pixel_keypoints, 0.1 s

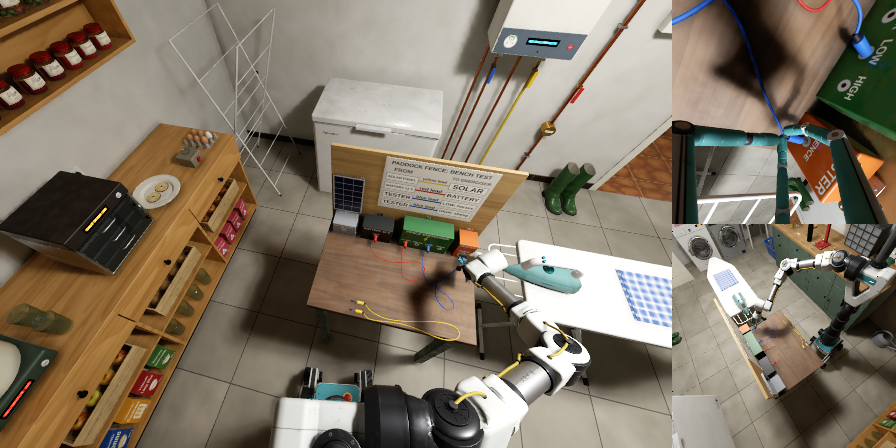R 594 180 1268, 11 15 98, 21 -97 13, 6, tips 0 -13 167, 8 1 198, -7 1 197. Base. Camera 2001, -1 -56 -83

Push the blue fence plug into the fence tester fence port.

R635551504625558503626545505t500500500i490499497m509499498 B500500500
